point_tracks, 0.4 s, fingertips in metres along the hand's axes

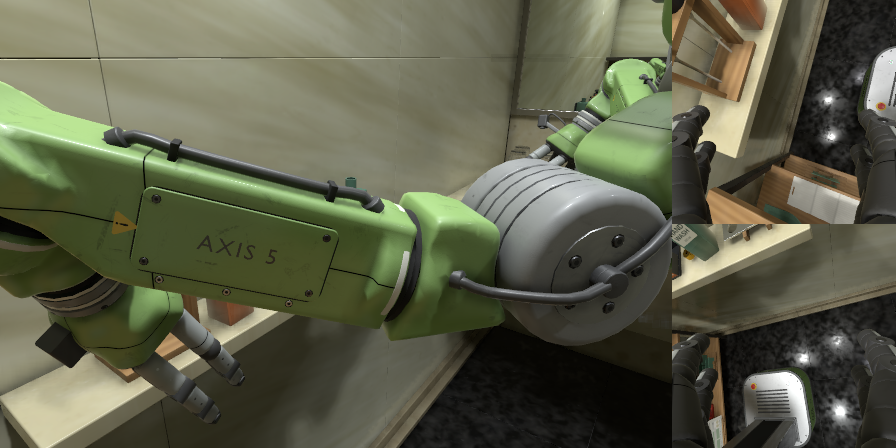R 401 -70 924, -55 74 40, 67 10 74, 126, tips 18 -74 147, 18 74 147, -18 74 147, -18 -74 147. L -168 122 417, -3 58 81, 88 40 -25, 126, tips 18 74 147, 18 -74 147, -18 -74 147, -18 74 147. Base. Camera 386, -1 -94 -35
0: (571.4, 142.4, 0.876)
1: (514.7, 183.4, 0.870)
2: (539.5, 194.4, 0.977)
3 thumb: (0.018, -0.074, 0.147)
4 index: (0.018, 0.074, 0.147)
5 middle: (-0.018, 0.074, 0.147)
6 ring: (-0.018, -0.074, 0.147)
10: (105.8, 296.4, 0.319)
11: (219.7, 391.8, 0.398)
12: (98.0, 318.2, 0.435)
13 thumb: (0.018, 0.074, 0.147)
14 index: (0.018, -0.074, 0.147)
15 middle: (-0.018, -0.074, 0.147)
16 ring: (-0.018, 0.074, 0.147)
base: (0.000, 0.000, 0.000)

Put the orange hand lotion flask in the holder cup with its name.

0: (570.9, 142.5, 0.877)
1: (514.3, 183.4, 0.870)
2: (539.1, 194.4, 0.978)
10: (124.2, 273.0, 0.333)
11: (211.1, 381.7, 0.405)
12: (126.1, 296.6, 0.452)
13 thumb: (0.018, 0.062, 0.147)
14 index: (0.018, -0.062, 0.147)
15 middle: (-0.018, -0.062, 0.147)
16 ring: (-0.018, 0.062, 0.147)
